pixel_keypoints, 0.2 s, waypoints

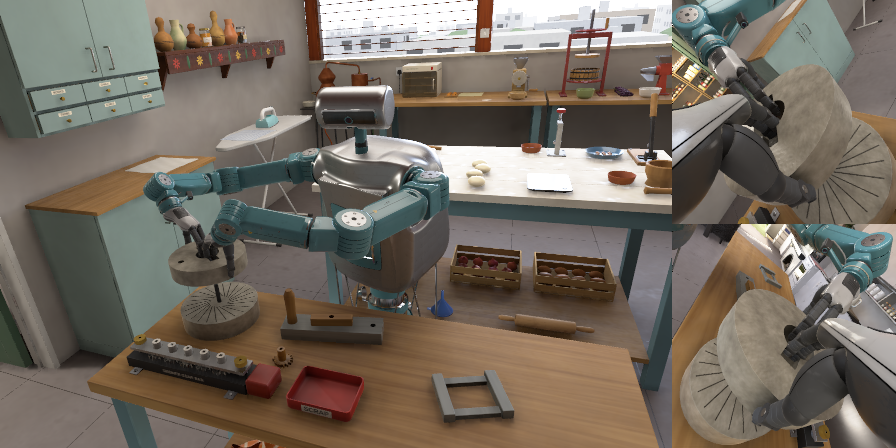R -405 80 1297, 17 94 29, 68 10 -72, 68, tips 16 6 125, 21 89 125, 5 90 125. L -309 114 1204, -3 87 49, 70 36 -61, 68, tips 16 -5 125, 20 -88 125, 5 -89 125. Base. Camera 756, -7 -91 -40

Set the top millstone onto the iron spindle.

R351476497356533492367538500t501533495i499479499m500486498 L383500494394566499379548492t501465495i500521499m500512498 B499502501
